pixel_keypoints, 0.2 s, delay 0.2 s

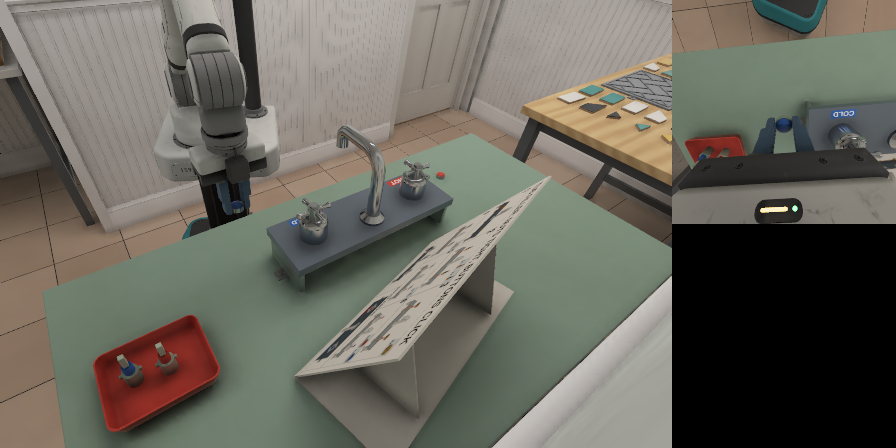R -180 -37 675, -6 73 68, 83 -34 44, 23. Camera 1414, 5 -73 -68

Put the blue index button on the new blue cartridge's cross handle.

R452365483445459487463450484
